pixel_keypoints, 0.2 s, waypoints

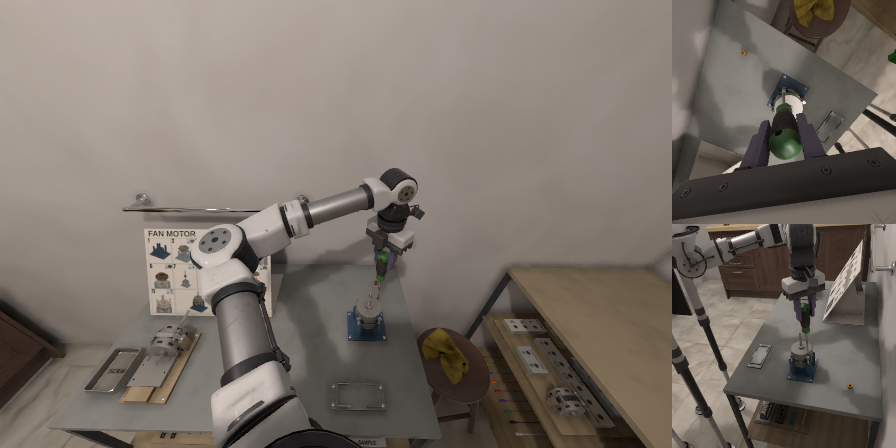R 131 101 611, 0 81 58, 65 44 -62, 33. Base. Camera 713, 0 -81 -58

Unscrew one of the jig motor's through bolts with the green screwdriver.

R553503505541549502552563508 B500500500
